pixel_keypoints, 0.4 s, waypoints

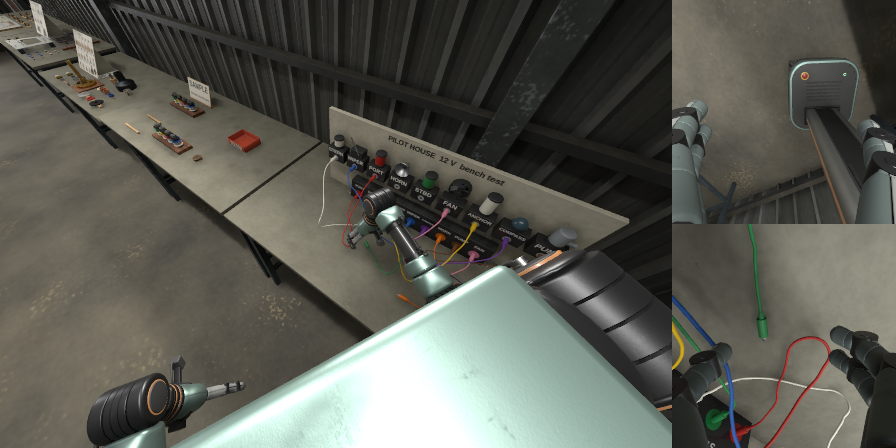R 106 56 824, -6 49 87, -92 32 -24, 87, tips 0 -56 146, 12 48 146, -12 49 147. L -302 413 524, 1 59 80, 93 -29 20, 126, tips 0 75 145, 12 -74 147, -12 -74 147. Base. Head -26 53. Camera 798, 0 -60 -80

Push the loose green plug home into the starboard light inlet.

R534502517536520511519531521t500514495i500480484m500480484 L341766498403742499338784498 B500500500
